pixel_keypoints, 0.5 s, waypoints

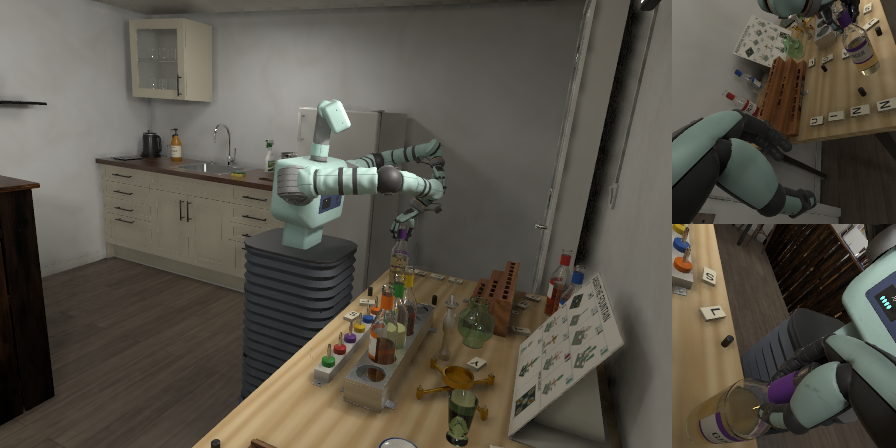R 243 52 1611, -7 96 26, -97 0 -25, 22, tips 13 21 104, 18 55 105, 4 56 105. L 444 -142 1925, -6 97 25, -24 -26 93, 44, tips 13 -11 104, 18 -68 106, 4 -67 106. Base. Camera 1448, 6 -97 -25

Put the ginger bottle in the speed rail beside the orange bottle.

R569459481569508480562508482t501518494i500489496m500493497 L603410500595448503604453497t500500500i500500500m500500500 B500501501
